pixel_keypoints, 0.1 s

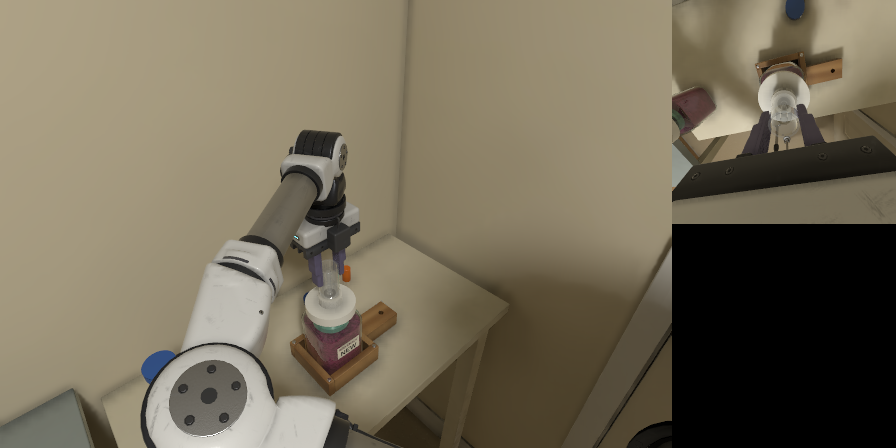R -14 85 688, 4 82 57, 77 -39 51, 36. Camera 688, -4 -83 -56

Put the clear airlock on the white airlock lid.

R487485500475586493507557506
